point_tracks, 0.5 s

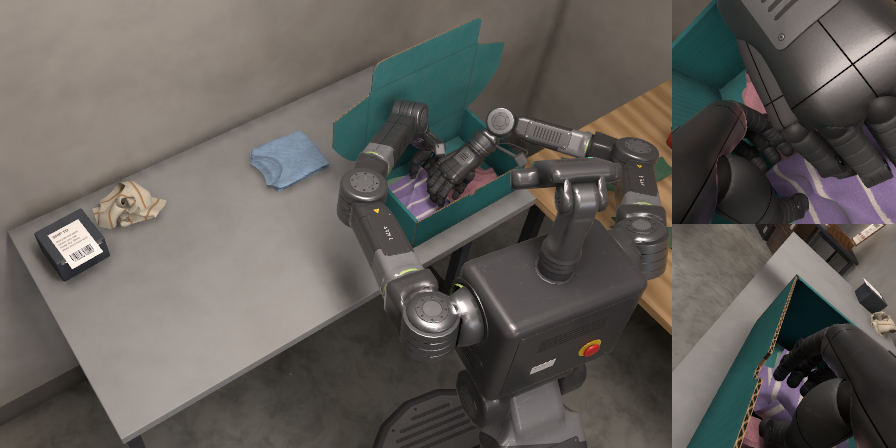R 270 -63 1943, -22 69 69, -79 29 -54, 38, tips 15 20 124, 22 71 126, 4 73 125, -12 70 122, -28 73 110. L 213 -130 1990, -22 69 69, -79 29 -54, 38, tips 15 -20 124, 21 -73 125, 4 -73 125, -12 -70 121, -28 -72 110. Base. Camera 1560, 3 -60 -80
0: (463.0, 160.4, 1.860)
1: (454.9, 193.9, 1.958)
2: (438.1, 200.5, 1.927)
3: (0.015, 0.020, 0.124)
4: (0.022, 0.071, 0.126)
5: (0.004, 0.073, 0.125)
6: (-0.012, 0.070, 0.122)
7: (-0.028, 0.073, 0.110)
10: (435.8, 133.6, 1.907)
11: (412.2, 173.5, 1.975)
12: (429.2, 167.6, 2.006)
13: (0.015, -0.020, 0.124)
14: (0.021, -0.073, 0.125)
15: (0.004, -0.073, 0.125)
16: (-0.012, -0.070, 0.121)
17: (-0.028, -0.072, 0.110)
base: (0.000, 0.000, 0.000)

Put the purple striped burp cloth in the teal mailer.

0: (463.0, 159.0, 1.850)
1: (459.3, 189.6, 1.954)
2: (441.4, 198.1, 1.927)
3: (0.015, 0.021, 0.124)
4: (0.021, 0.073, 0.126)
6: (-0.012, 0.073, 0.122)
7: (-0.027, 0.076, 0.109)
10: (435.5, 131.7, 1.898)
11: (415.6, 171.1, 1.975)
12: (433.4, 163.3, 2.002)
13: (0.015, -0.019, 0.124)
15: (0.004, -0.074, 0.125)
16: (-0.012, -0.073, 0.121)
17: (-0.027, -0.075, 0.109)
